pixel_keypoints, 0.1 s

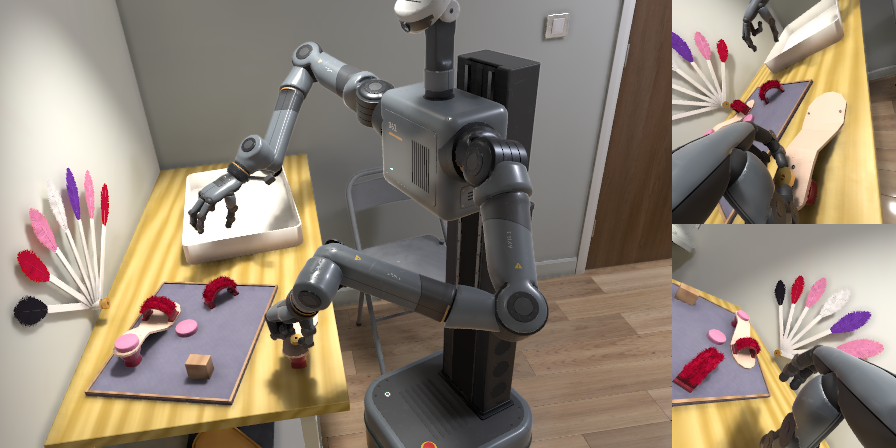R -319 3 1396, -20 89 40, -77 11 -63, 67, tips 17 5 124, 27 89 125, 6 89 124, -13 40 66. L -84 244 1106, 9 87 48, 76 25 -60, 10, tips 18 -27 107, 25 -64 109, 6 -45 66, -13 -42 59. Base. Camera 815, -8 -86 -50

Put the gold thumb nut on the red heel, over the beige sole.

R384437500394497502362503498t500500500i500499500m500499500r500500499 L450605501462678502454670499t501498499i500504498m500500500r500500500
